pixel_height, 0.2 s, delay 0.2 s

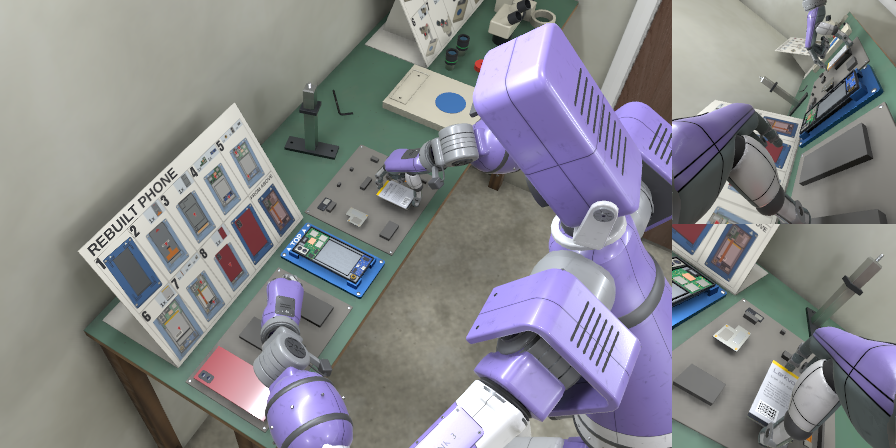R 141 1127 962, -2 100 1, -85 -2 53, 50, tips 15 2 125, 15 91 125, 6 44 67, -10 41 59. L -98 1100 665, -26 84 47, -18 44 -88, 55, tips 15 1 125, 15 -94 126, 6 -44 74, -10 -40 66. Base. Camera 1159, 0 79 61, 100 0 0

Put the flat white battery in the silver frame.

R378208042500500500485t500507500i500493501m500500500r500500500 L280302058500500500499i500500500m500500500r500500500 B500500500
